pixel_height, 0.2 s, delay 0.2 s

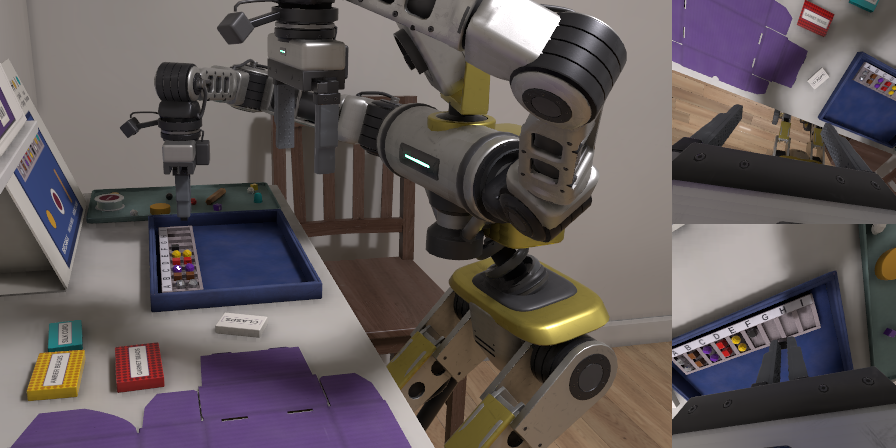R -245 389 1191, 0 100 0, -9 0 100, 11. L -31 193 810, 0 100 0, -40 0 92, 110. Base. Camera 456, 1 33 95, 100 -2 0

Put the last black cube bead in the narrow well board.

R184229045499485500489 L303148263 B500500500
